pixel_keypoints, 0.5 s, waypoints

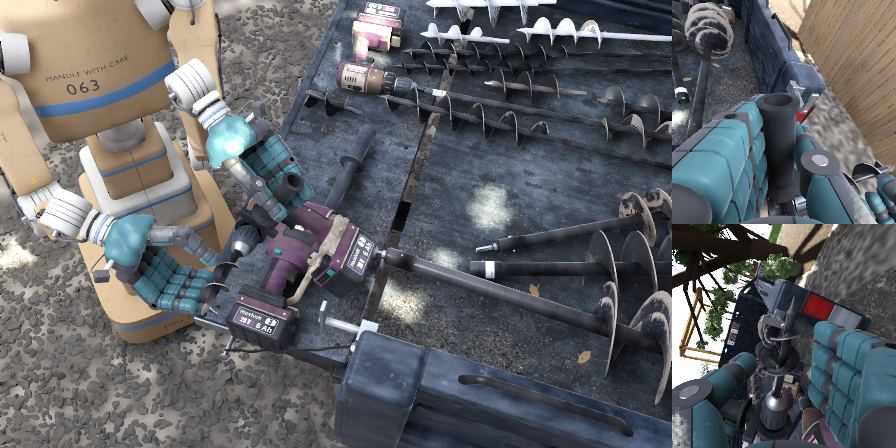R -254 92 1362, 91 42 6, -36 69 63, 65, tips 0 -46 181, 43 45 184, 14 45 184, -14 45 184, -43 45 184. L -109 -49 1382, 60 79 8, -53 47 -71, 22, tips 0 21 194, 43 -27 197, 14 -27 197, -14 -27 197, -43 -27 197. Camera 1581, 2 -51 -86

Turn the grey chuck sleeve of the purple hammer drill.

R318506542382494549377550545t500499500i500499500m500499500r500499500l500499500 L402380497437460499446451491t501411443i500561476m500561476r500561476l500561476
